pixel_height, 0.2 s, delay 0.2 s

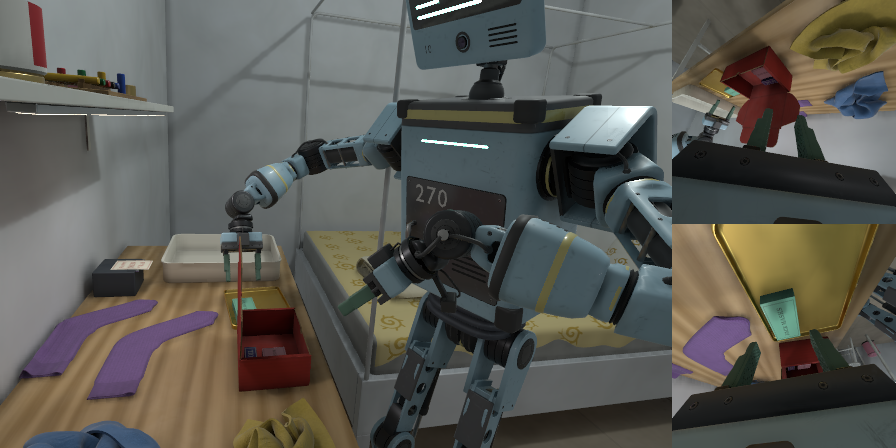R -225 426 1060, 17 86 -47, 94 0 35, 70. L 49 286 627, -63 71 33, -46 0 -89, 32. Base. Camera 523, 2 24 97, 100 -7 0

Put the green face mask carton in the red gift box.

R243284076500499500500 L351302238 B500500500
